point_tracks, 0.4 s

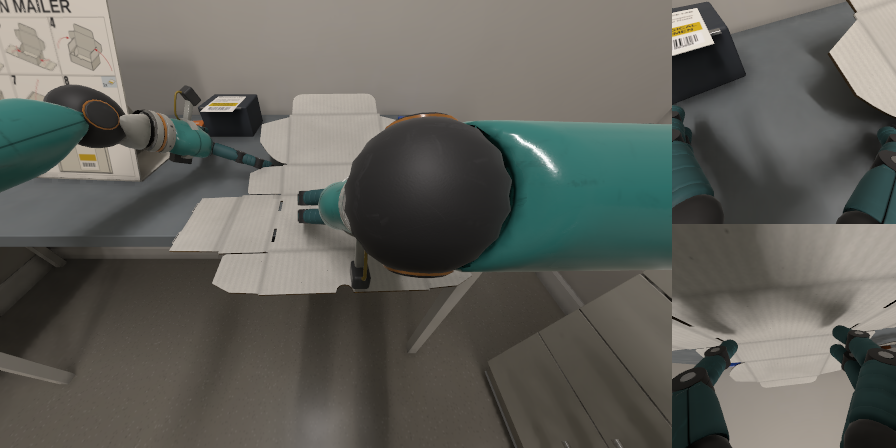R 17 -24 342, -10 -5 99, -100 0 -10, 105, tips 0 -62 146, 12 61 146, -12 61 147. L -216 -162 495, 41 -12 90, 84 43 -33, 126, tips 0 102 125, 12 -102 129, -12 -102 129. Base. Head 0 45. Camera 1018, 0 -71 -71
0: (363.8, 204.8, 0.223)
1: (386.0, 207.4, 0.348)
2: (304.7, 207.0, 0.336)
3: (0.000, -0.062, 0.146)
4: (0.012, 0.061, 0.146)
5: (-0.012, 0.061, 0.147)
10: (181.3, 137.4, 0.387)
11: (261.6, 160.7, 0.472)
12: (215.3, 139.5, 0.519)
13: (0.000, 0.102, 0.125)
14: (0.012, -0.102, 0.129)
15: (-0.012, -0.102, 0.129)
base: (0.000, 0.000, 0.000)
head: (-0.001, 0.783)

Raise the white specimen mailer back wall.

0: (360.2, 206.1, 0.223)
1: (384.6, 208.6, 0.348)
2: (302.9, 208.0, 0.336)
3: (0.000, -0.061, 0.146)
4: (0.012, 0.060, 0.146)
5: (-0.012, 0.061, 0.146)
10: (182.1, 141.4, 0.392)
11: (262.1, 161.0, 0.475)
12: (215.9, 139.4, 0.522)
